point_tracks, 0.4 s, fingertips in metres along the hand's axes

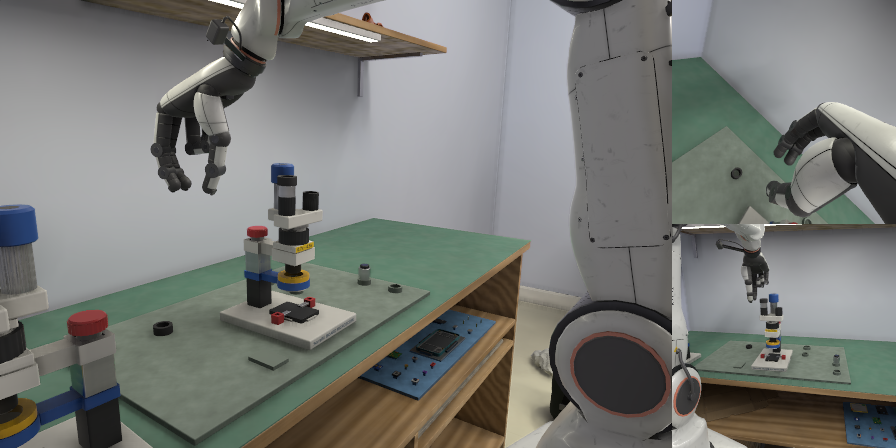R -225 -70 753, -4 97 22, -91 -13 39, 37, tips 21 37 177, 34 96 178, 9 95 178, -14 57 94, -30 55 84. Base. Camera 359, 1 -98 -21
0: (191.3, 101.1, 0.727)
1: (207.7, 180.8, 0.742)
2: (179.0, 177.5, 0.764)
3 thumb: (0.021, 0.037, 0.177)
4 index: (0.034, 0.096, 0.178)
5 middle: (0.009, 0.095, 0.178)
6 ring: (-0.014, 0.057, 0.094)
7 little: (-0.030, 0.055, 0.084)
base: (0.000, 0.000, 0.000)

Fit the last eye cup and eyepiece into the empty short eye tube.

0: (155.3, 150.2, 0.739)
1: (170.3, 228.1, 0.752)
2: (148.1, 222.1, 0.782)
3 thumb: (0.022, 0.037, 0.177)
7 little: (-0.030, 0.056, 0.083)
